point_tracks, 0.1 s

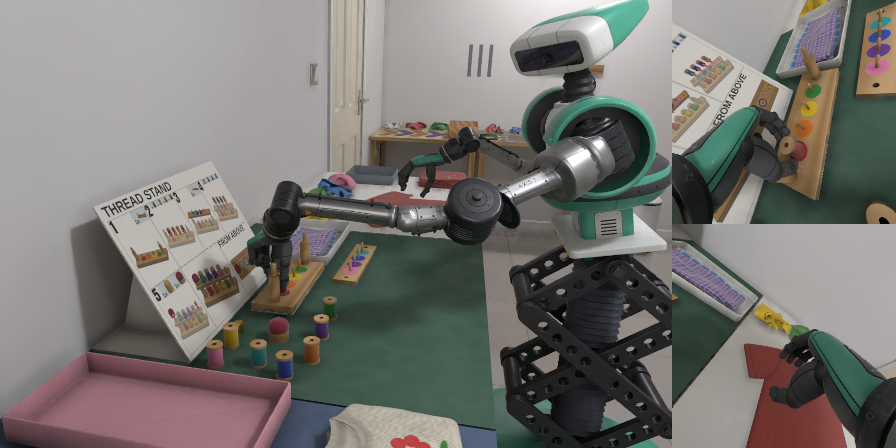R 238 -105 1629, -27 90 35, -92 -34 17, 47, tips 14 16 124, 21 78 125, 4 78 125, -13 78 122, -28 80 110. L -121 114 1111, 1 94 33, 46 29 -84, 39, tips 15 -20 125, 24 -74 125, 6 -73 125, -10 -40 66, -21 -40 59. Base. Camera 496, 1 -95 -30
0: (425.1, 152.1, 1.586)
1: (422.7, 192.6, 1.623)
2: (402.0, 185.4, 1.634)
3: (0.014, 0.016, 0.124)
4: (0.021, 0.078, 0.125)
5: (0.004, 0.078, 0.125)
6: (-0.013, 0.078, 0.122)
7: (-0.028, 0.080, 0.110)
10: (274.1, 223.1, 1.072)
11: (282.3, 282.5, 1.086)
12: (272.1, 272.0, 1.136)
13: (0.015, -0.020, 0.125)
14: (0.024, -0.074, 0.125)
15: (0.006, -0.073, 0.125)
16: (-0.010, -0.040, 0.066)
17: (-0.021, -0.040, 0.059)
base: (0.000, 0.000, 0.000)

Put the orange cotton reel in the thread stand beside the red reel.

3: (0.015, 0.016, 0.124)
6: (-0.012, 0.079, 0.122)
7: (-0.028, 0.079, 0.110)
10: (274.2, 219.8, 1.069)
11: (282.5, 279.4, 1.084)
12: (272.2, 269.1, 1.133)
13: (0.015, -0.019, 0.124)
14: (0.024, -0.073, 0.125)
17: (-0.021, -0.040, 0.060)
